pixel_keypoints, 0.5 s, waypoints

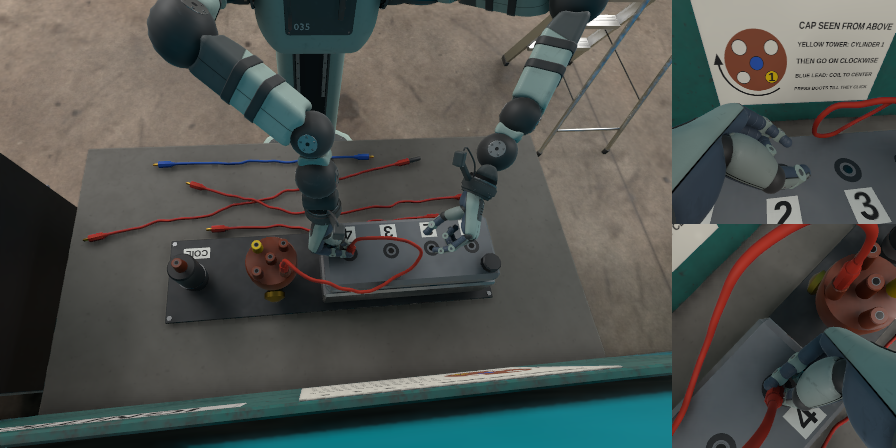R 19 63 723, 68 49 55, -73 46 51, 0, tips -8 31 101, 17 29 100, 6 35 60, -9 34 55. L 192 32 716, -76 46 45, -34 -88 32, 15, tips 13 -20 105, 12 -59 105, 5 -36 62, -8 -34 55. Base. Camera 829, 7 -37 -92

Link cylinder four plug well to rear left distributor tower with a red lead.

R465488493514531491499548493t527487503i495538504m500501502r500500500 L654479500591509501600536498t500500500i500501500m500500500r500500500 B500500500
